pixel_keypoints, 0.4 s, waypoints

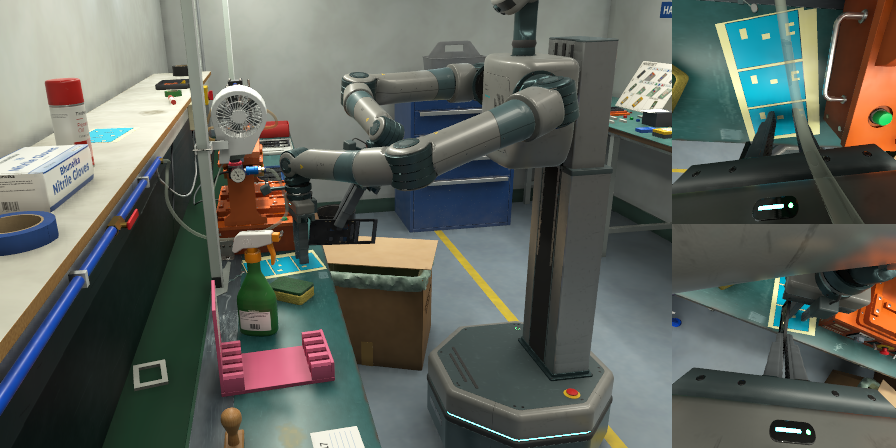R 8 -6 1574, -46 85 26, -32 -43 84, 5. L -92 87 1624, 3 94 33, -32 -30 90, 31. Base. Camera 632, -3 -94 -33

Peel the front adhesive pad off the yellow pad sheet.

R523425496503487498501483494 L463488501463545503469557499 B500500500
